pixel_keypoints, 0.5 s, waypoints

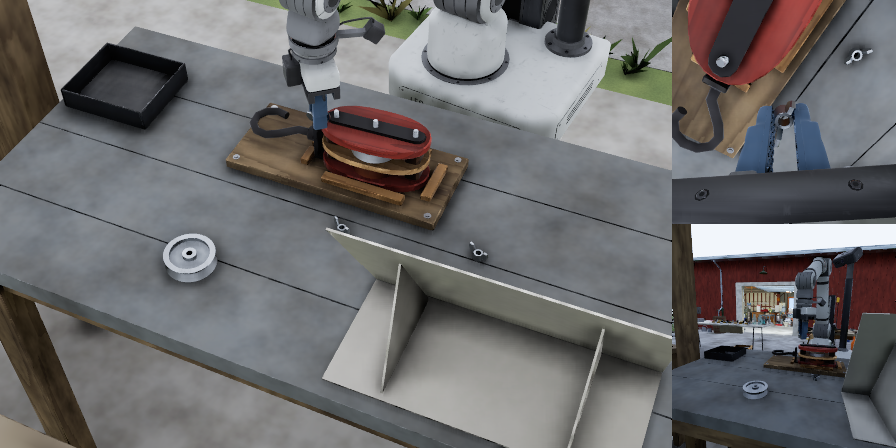R -27 -162 1449, 3 67 74, 24 71 -66, 14. Base. Camera 1932, -4 -68 -73

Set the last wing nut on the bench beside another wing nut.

R462332505468413503465432506 B500500500
